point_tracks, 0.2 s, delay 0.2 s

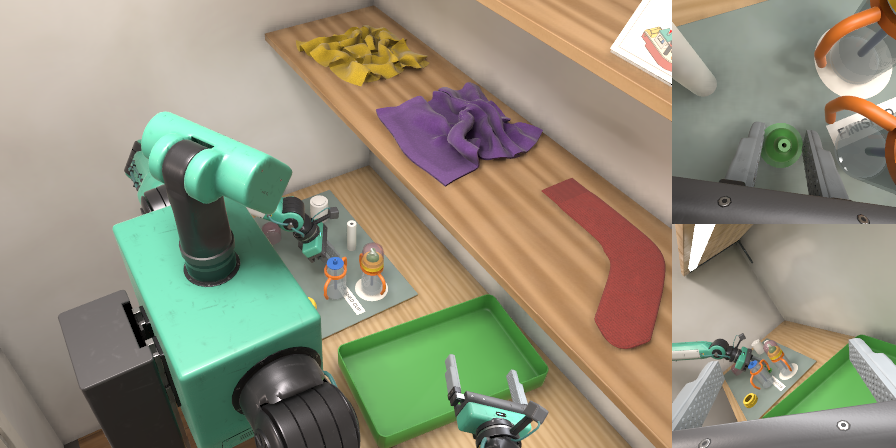R 256 257 1112, 0 -61 79, 94 27 20, 110. L -4 102 1760, 54 62 57, -3 69 -72, 34. Base. Camera 1339, -1 -72 -69
0: (494.4, 429.3, 1.017)
1: (447.4, 361.5, 1.099)
2: (513.7, 378.1, 1.125)
10: (309.1, 233.7, 1.692)
11: (333.3, 267.2, 1.741)
12: (333.9, 252.9, 1.780)
base: (0.000, 0.000, 0.000)

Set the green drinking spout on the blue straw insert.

0: (494.4, 429.3, 1.017)
1: (447.4, 361.5, 1.099)
2: (513.8, 378.1, 1.125)
10: (309.3, 233.9, 1.692)
11: (333.5, 264.4, 1.749)
12: (333.9, 256.0, 1.772)
